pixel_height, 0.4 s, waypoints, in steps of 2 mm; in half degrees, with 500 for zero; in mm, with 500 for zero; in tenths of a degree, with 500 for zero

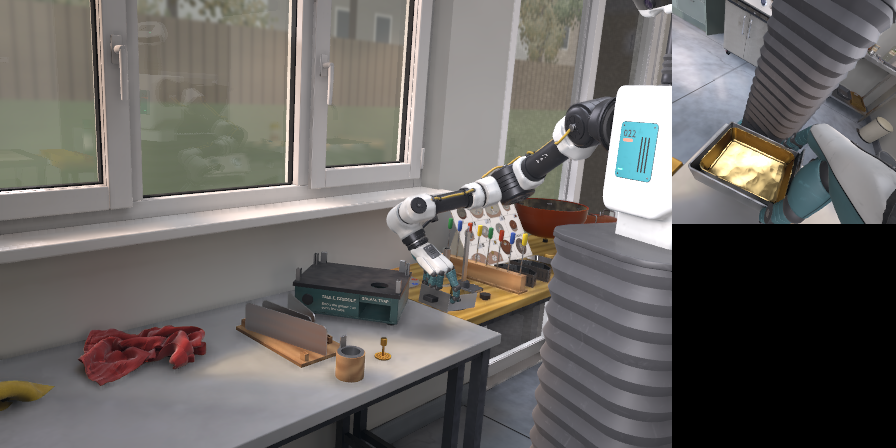R 300 511 1493, 14 98 15, 68 1 -74, 81, tips 15 -2 125, 23 96 127, 6 92 125, -10 43 56, -22 42 51. Base. Camera 1394, 1 22 98, 100 -4 0

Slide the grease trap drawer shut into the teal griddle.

R441291442500500500485t501533500i500491502m500482498r500499500l501500500 B509498536
